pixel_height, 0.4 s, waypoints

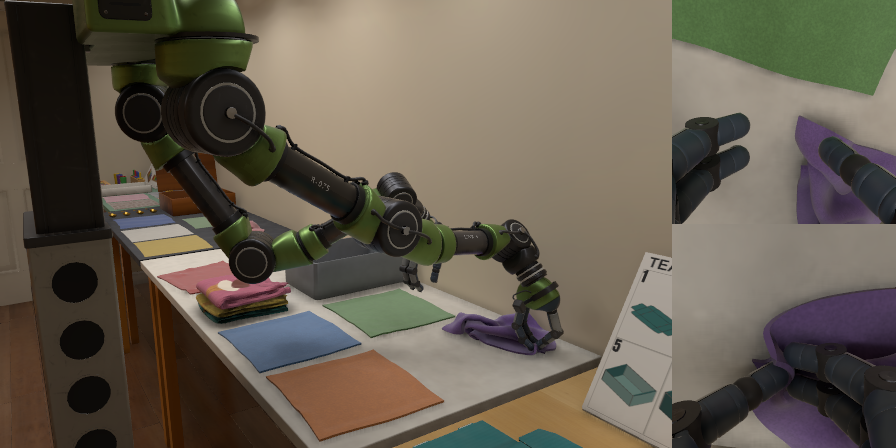R 425 521 1136, 5 100 5, -72 0 70, 0, tips 0 -6 140, 12 8 144, -12 8 144. L 199 410 1259, 8 100 4, 77 -9 63, 44, tips 0 31 145, 12 -30 147, -12 -29 147. Base. Camera 538, -1 21 98, 100 3 0

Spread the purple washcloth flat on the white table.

R536341023501500500500t500520489i500482491m500480490 L424279128500500500501t500500500i500500500m500500500 B500500500
